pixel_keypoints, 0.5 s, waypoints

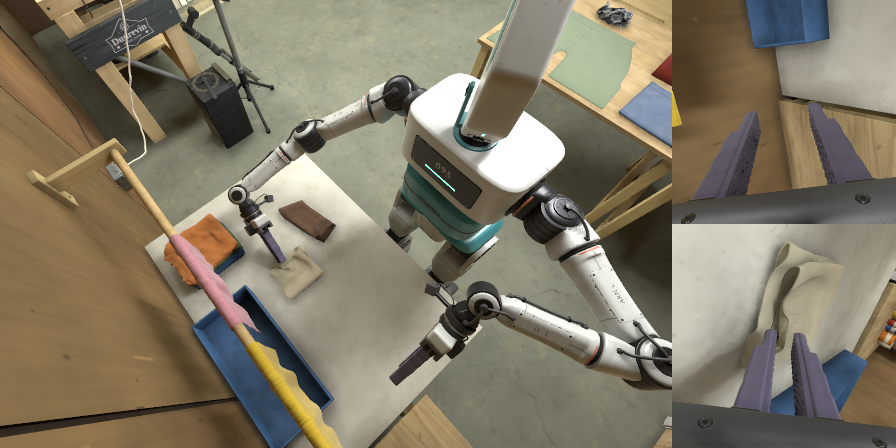R -191 120 1185, 50 84 22, 46 -4 -89, 16. L 150 341 789, -56 73 39, 51 -7 85, 49. Base. Camera 1152, -4 -42 -91

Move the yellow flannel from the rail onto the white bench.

R420495511437538511439538511 L599673500 B500500500
